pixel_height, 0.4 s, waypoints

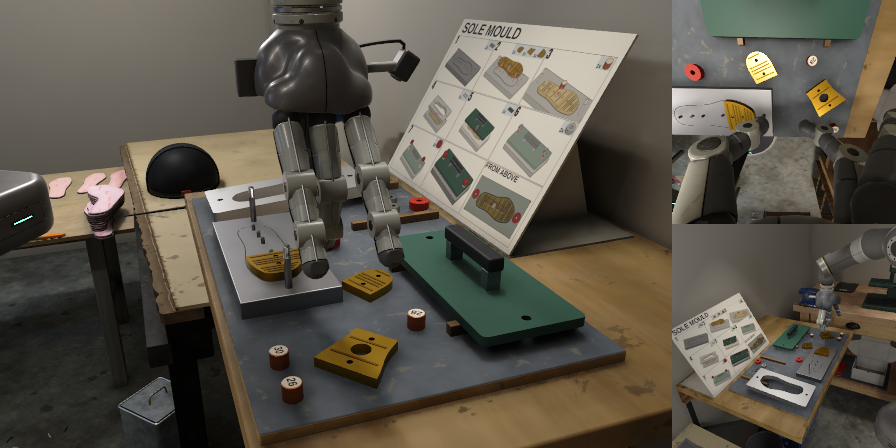R -26 209 553, 0 100 0, 26 0 -96, 40, tips 0 -33 176, 30 125 157, 0 31 178, -30 124 157. Base. Camera 332, -1 36 93, 100 3 0

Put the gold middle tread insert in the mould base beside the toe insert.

R349250109500439500501t500500500i500500500m500500500r500500500 B500500499
